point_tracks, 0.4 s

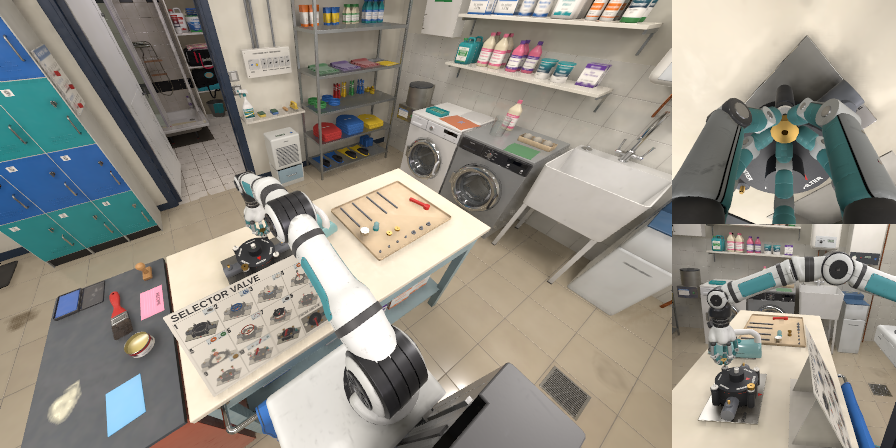R -324 25 1025, 1 71 71, 41 64 -65, 22, tips 0 -18 146, 18 -6 146, 11 15 146, -11 16 146, -17 -5 146. Base. Head -33 44. Camera 856, 0 -71 -70
0: (254.6, 208.3, 0.940)
1: (260.5, 225.7, 1.038)
2: (262.5, 231.9, 1.012)
3: (0.000, -0.018, 0.146)
4: (0.018, -0.006, 0.146)
5: (0.011, 0.015, 0.146)
6: (-0.011, 0.016, 0.146)
7: (-0.017, -0.005, 0.146)
base: (0.000, 0.000, 0.000)
head: (-0.584, 0.776)

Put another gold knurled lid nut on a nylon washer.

0: (255.6, 211.0, 0.950)
1: (261.7, 229.1, 1.043)
2: (263.0, 233.1, 1.026)
3: (0.000, -0.009, 0.141)
4: (0.006, 0.001, 0.139)
5: (0.002, 0.003, 0.138)
6: (-0.001, 0.006, 0.138)
7: (-0.005, -0.003, 0.140)
